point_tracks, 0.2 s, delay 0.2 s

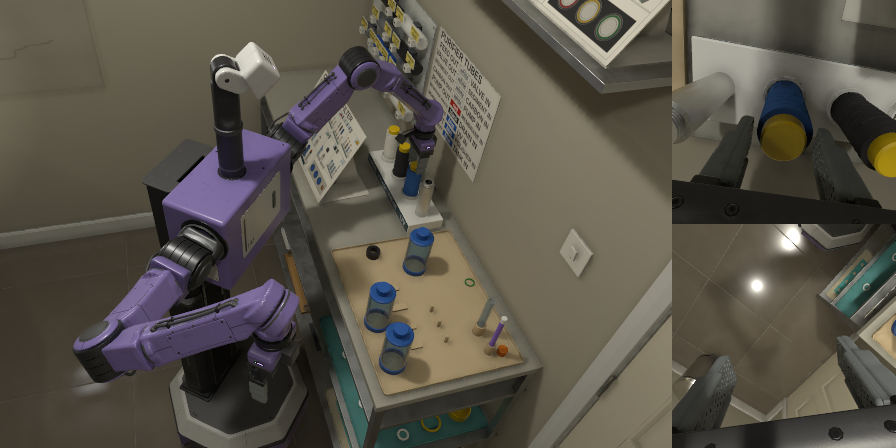R -119 281 1065, -7 69 72, 40 -64 66, 94. L 270 -199 1885, -7 70 71, -28 -70 66, 56. Base. Camera 1366, 7 -69 -72
0: (271.4, 336.7, 0.979)
1: (257.3, 396.9, 1.028)
2: (285.8, 347.9, 1.103)
10: (422.0, 134.5, 1.799)
11: (411.4, 156.5, 1.910)
12: (419.9, 170.7, 1.860)
base: (0.000, 0.000, 0.000)

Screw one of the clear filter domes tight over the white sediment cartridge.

0: (271.4, 336.7, 0.979)
1: (257.3, 397.0, 1.028)
2: (285.8, 348.0, 1.103)
10: (424.0, 127.5, 1.766)
11: (412.9, 150.3, 1.877)
12: (421.8, 164.6, 1.827)
